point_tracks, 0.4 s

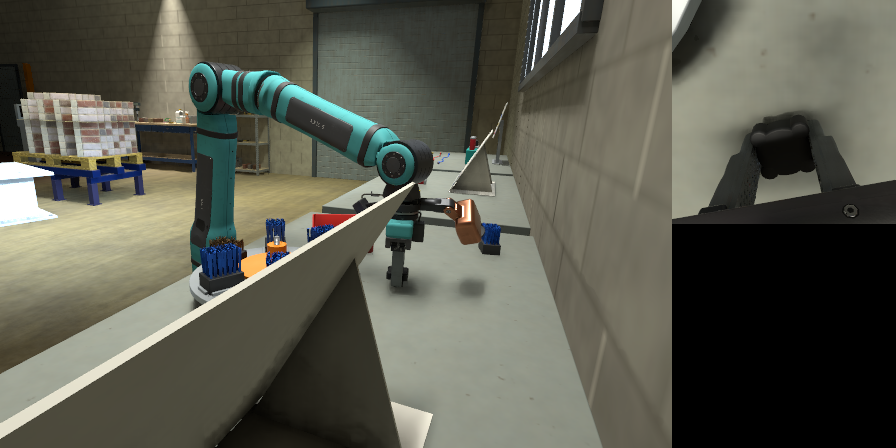R 122 103 819, -3 97 26, 22 -25 94, 38. Camera 331, 2 -96 -26
0: (400.4, 216.1, 0.787)
1: (395.2, 280.1, 0.791)
2: (397.4, 269.3, 0.846)

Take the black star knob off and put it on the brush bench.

0: (400.4, 216.2, 0.788)
1: (394.7, 282.8, 0.779)
2: (397.9, 267.2, 0.859)
